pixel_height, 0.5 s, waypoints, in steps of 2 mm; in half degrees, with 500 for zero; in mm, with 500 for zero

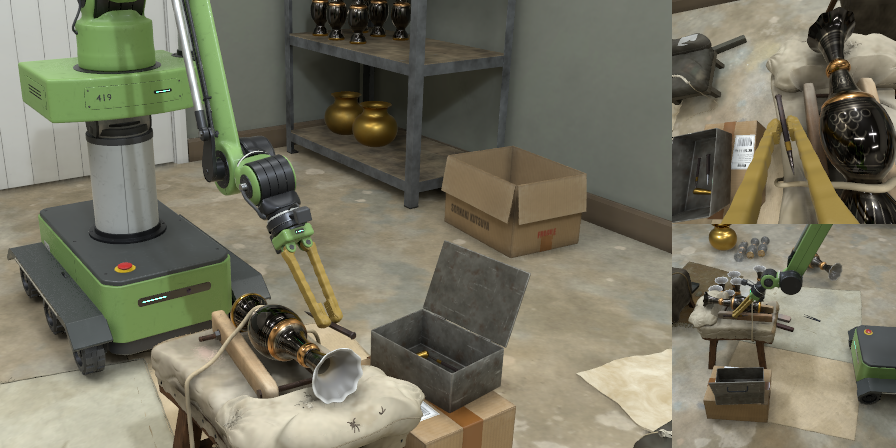R -10 634 1236, 41 77 -49, -77 0 -64, 8. Camera 1026, 0 36 93, 100 -1 0

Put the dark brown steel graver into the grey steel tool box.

R358284205488454498492
